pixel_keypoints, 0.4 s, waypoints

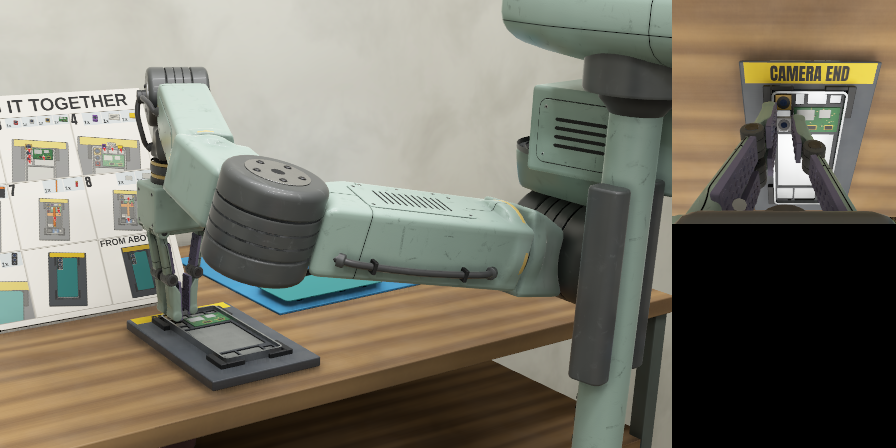R -188 91 1292, -3 97 26, 82 -13 56, 13. Base. Camera 477, 3 -97 -26

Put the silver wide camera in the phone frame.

R343474501332621502354615500 B500500500
